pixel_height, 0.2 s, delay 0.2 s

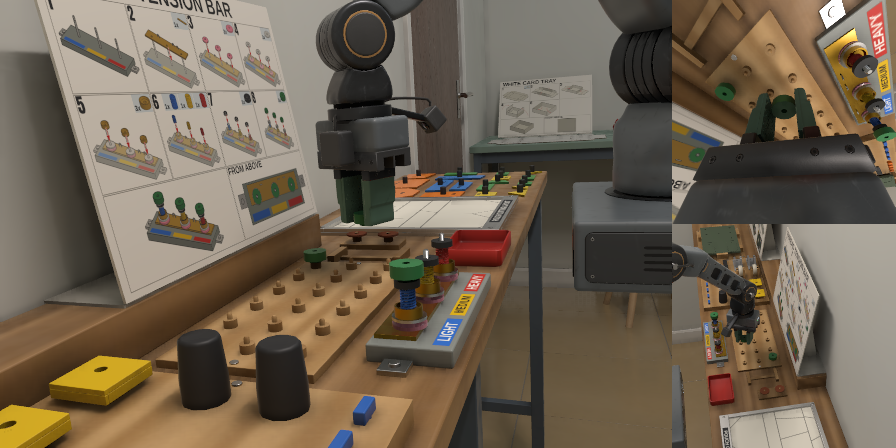R 25 123 686, 0 100 0, 66 0 -75, 27. Camera 202, -1 19 98, 100 8 0

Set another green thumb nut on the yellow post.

R381212084500431499494
